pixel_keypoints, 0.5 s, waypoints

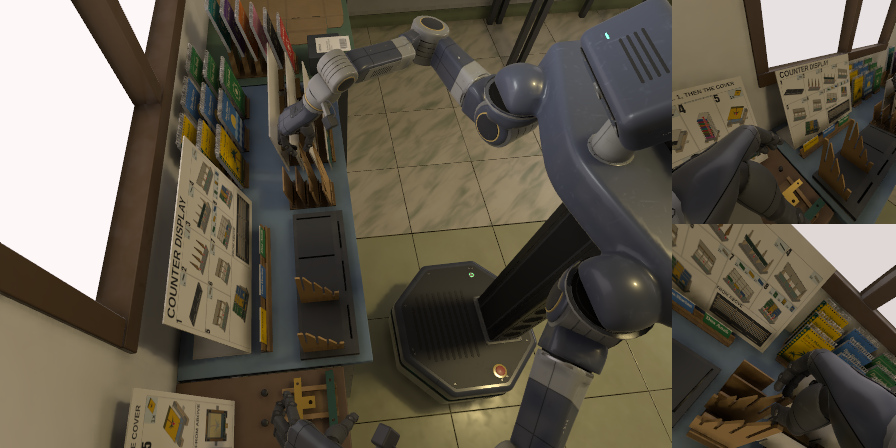R -91 -191 1022, 8 48 87, -99 12 2, 14, tips 15 32 124, 24 62 126, 7 61 125, -10 40 66, -22 39 60. L -28 311 682, 8 -8 99, 97 25 -6, 96, tips 15 12 123, 21 -106 124, 4 -106 125, -13 -107 122, -28 -104 102. Base. Camera 1750, -1 -49 -87

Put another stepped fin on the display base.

R456341511470389510460391510t500504500i500494499m499496500r500500500l500500500 L473842501515788501449761501 B500501500
